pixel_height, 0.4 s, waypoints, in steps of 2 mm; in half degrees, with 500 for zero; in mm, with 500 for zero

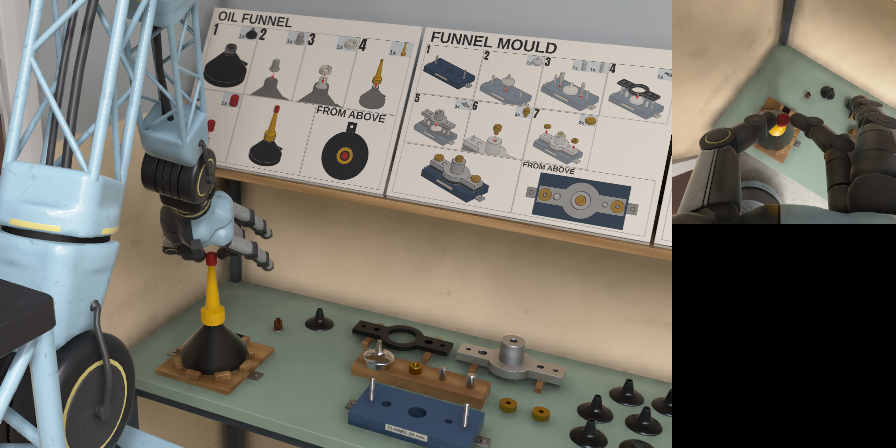R -195 558 1267, 5 74 67, 99 -11 5, 17, tips 0 -22 175, 30 95 177, 0 18 178, -30 94 176. Camera 1607, 1 37 93, 100 -3 0

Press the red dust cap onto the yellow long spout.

R206239545500500500532t500483501i500525484m500517500r500525486
